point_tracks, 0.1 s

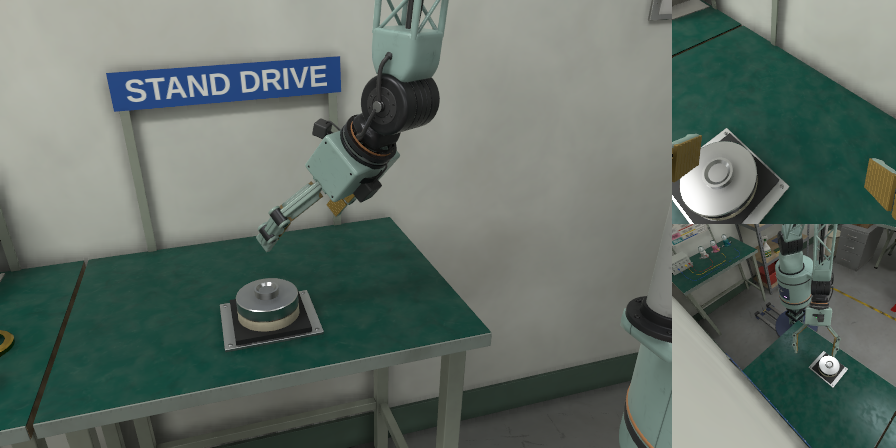R -68 4 1002, -47 53 70, 64 -34 69, 176. Base. Camera 585, -4 -91 -42
0: (328.6, 188.5, 0.917)
1: (260.3, 244.4, 0.935)
2: (332.7, 208.6, 1.069)
base: (0.000, 0.000, 0.000)

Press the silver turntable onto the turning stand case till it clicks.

0: (331.0, 186.2, 0.920)
1: (263.0, 241.9, 0.939)
2: (335.2, 206.1, 1.072)
